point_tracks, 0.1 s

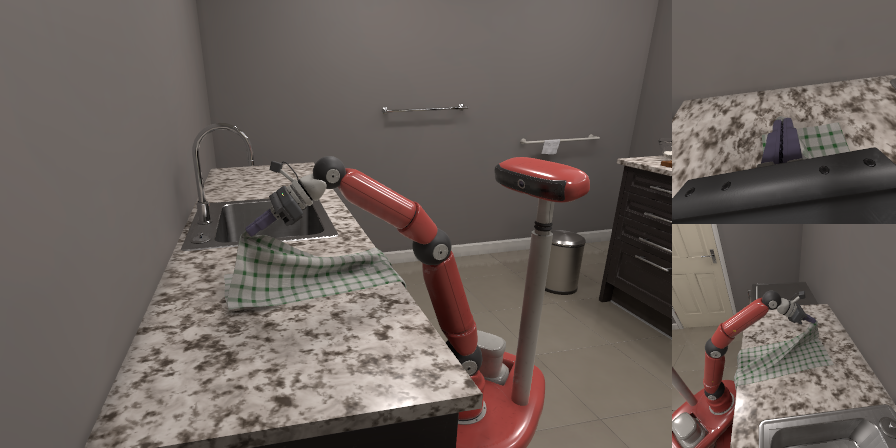R -195 13 997, -80 59 0, -27 -37 89, 2. Camera 1415, -3 -94 -33
0: (292.8, 198.0, 0.997)
1: (251.8, 230.3, 0.987)
2: (250.9, 226.8, 1.007)

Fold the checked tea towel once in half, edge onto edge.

0: (283.6, 203.1, 1.026)
1: (243.7, 234.0, 1.022)
2: (243.2, 230.3, 1.040)
